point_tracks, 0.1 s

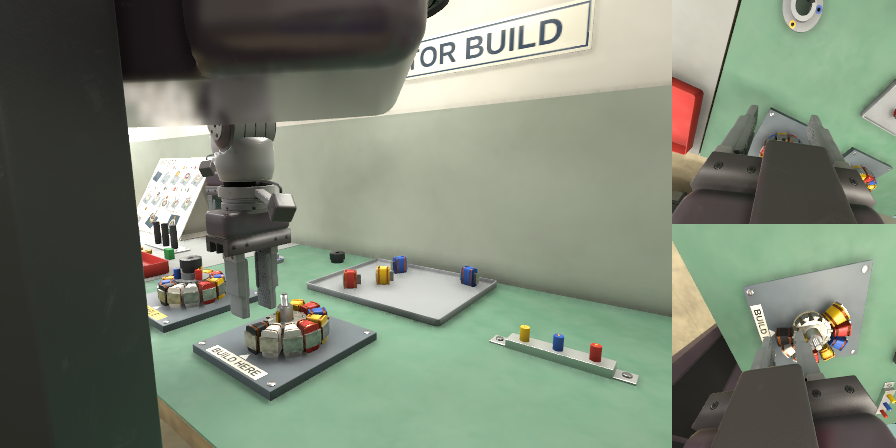R -106 101 513, 2 99 17, 68 -14 72, 31. L -222 9 859, 2 99 16, 91 5 -40, 71. Base. Camera 259, -2 -99 -17
0: (247.3, 209.2, 0.493)
1: (235.9, 306.8, 0.495)
2: (268.6, 295.8, 0.532)
10: (228.9, 171.6, 0.839)
11: (249.9, 228.5, 0.840)
12: (215.8, 226.3, 0.877)
base: (0.000, 0.000, 0.000)

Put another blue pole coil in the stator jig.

0: (257.4, 189.2, 0.498)
1: (245.1, 285.6, 0.501)
2: (278.8, 276.8, 0.535)
10: (229.0, 171.5, 0.838)
11: (249.9, 228.5, 0.840)
12: (215.8, 226.2, 0.877)
